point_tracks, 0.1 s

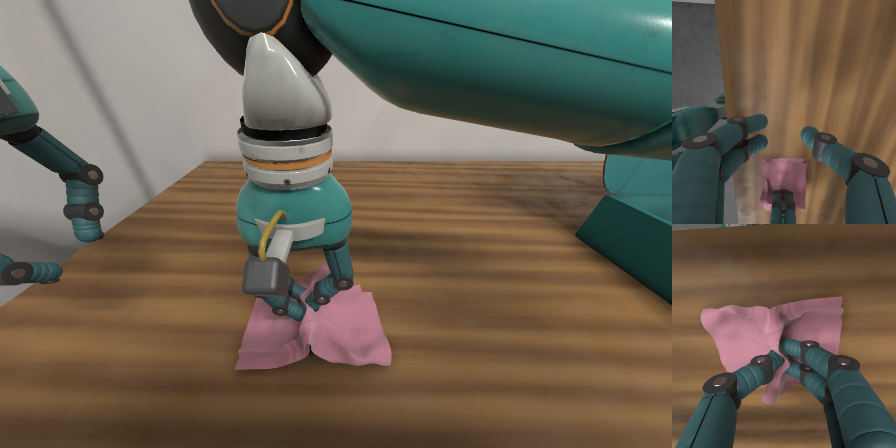R -33 82 245, -1 81 58, -100 -1 0, 0, tips 0 -8 145, 12 6 146, -12 5 147. L -237 18 190, 0 82 57, 0 -57 82, 33, tips 0 26 145, 12 -24 147, -12 -24 146. Base. Head 0 35. Camera 1055, 0 -82 -57
0: (293.5, 203.4, 0.175)
1: (313.5, 298.5, 0.245)
2: (295.2, 298.3, 0.245)
3: (0.000, -0.008, 0.145)
4: (0.012, 0.006, 0.146)
5: (-0.012, 0.005, 0.147)
10: (-99.2, 75.2, 0.122)
11: (84.5, 226.5, 0.212)
12: (20.3, 267.1, 0.169)
13: (0.000, 0.026, 0.145)
14: (0.012, -0.024, 0.147)
15: (-0.012, -0.024, 0.146)
base: (0.000, 0.000, 0.000)
head: (-0.002, 0.611)

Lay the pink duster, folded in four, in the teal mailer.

0: (289.6, 170.2, 0.160)
1: (312.4, 281.5, 0.230)
2: (292.6, 281.3, 0.230)
3: (0.000, 0.016, 0.131)
4: (0.012, -0.014, 0.136)
5: (-0.012, -0.014, 0.137)
10: (-98.4, 75.9, 0.122)
11: (84.6, 226.8, 0.212)
12: (20.7, 267.3, 0.169)
13: (0.000, 0.025, 0.145)
14: (0.012, -0.024, 0.146)
